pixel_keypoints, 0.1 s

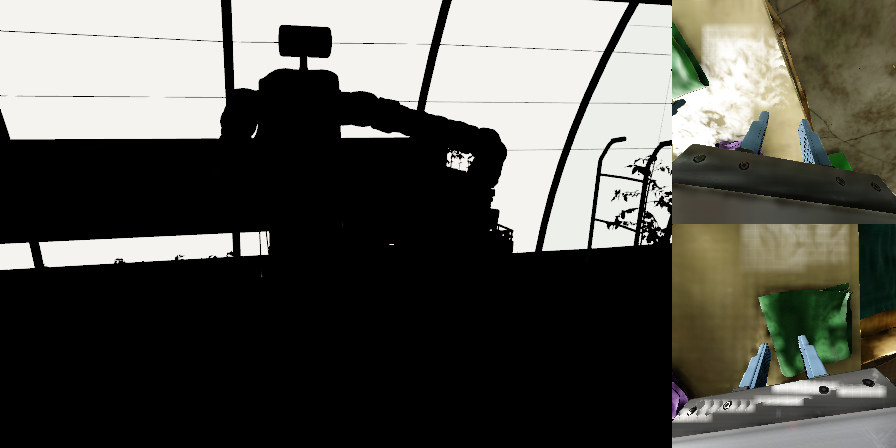R 138 134 1355, -3 94 35, -15 -35 92, 39. L 374 73 1296, -11 99 12, 92 15 -36, 42. Base. Camera 1282, 1 -97 -23

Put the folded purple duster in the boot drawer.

R549517503549582503544568502 L640474500 B500500500
